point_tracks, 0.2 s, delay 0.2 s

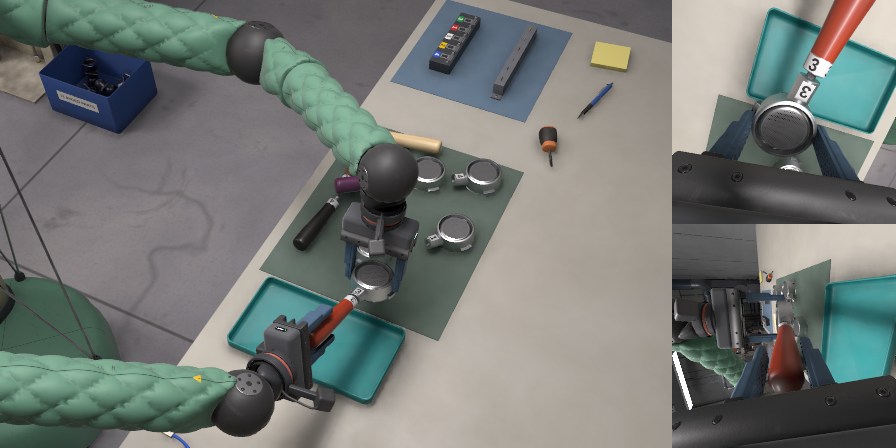R -18 152 1346, 52 -41 75, 6 89 45, 39. L 60 83 1449, -8 76 64, -93 -29 23, 69. Camera 1291, -3 -64 -77
0: (278.0, 366.9, 1.255)
1: (322.1, 307.8, 1.332)
2: (324.5, 341.0, 1.359)
10: (380.6, 217.9, 1.372)
11: (346.7, 266.5, 1.459)
12: (398.5, 283.1, 1.439)

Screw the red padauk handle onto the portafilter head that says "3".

0: (277.7, 366.5, 1.255)
1: (309.4, 310.4, 1.348)
2: (336.6, 339.0, 1.343)
10: (380.7, 217.1, 1.371)
11: (349.5, 266.8, 1.457)
12: (395.4, 281.6, 1.439)
